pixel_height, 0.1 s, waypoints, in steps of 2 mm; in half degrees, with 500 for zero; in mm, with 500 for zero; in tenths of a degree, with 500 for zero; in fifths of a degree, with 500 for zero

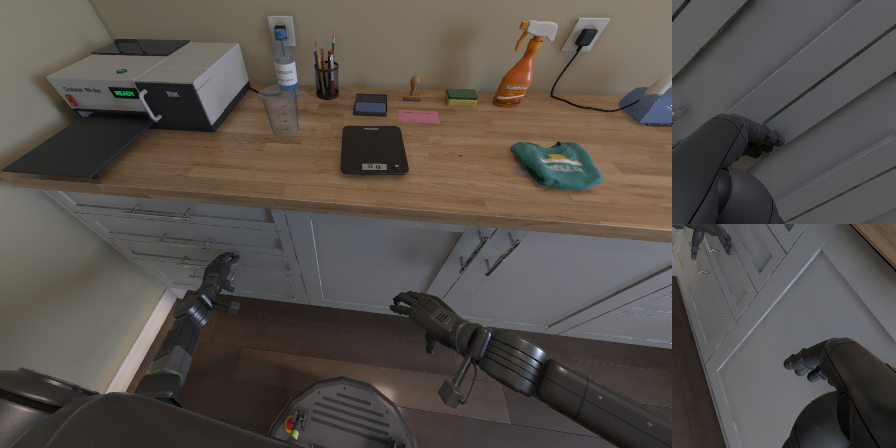R 162 602 181, -11 98 14, -58 -18 79, 96, tips 15 -12 123, 21 104 125, 4 106 125, -13 107 122, -28 104 103. L -379 791 426, 3 86 50, -5 50 -86, 96, tips 15 12 123, 21 -103 125, 4 -106 125, -13 -106 122, -28 -104 102. Base. Head 14 46. Camera 1324, -2 78 63, 100 2 0

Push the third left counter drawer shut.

R411326361500499499500t500500501i500502500m500500500r500500500l500500500 L233271266500500500500t500499501i500488495m500497499r500500500l500500500 B500500500 E498501
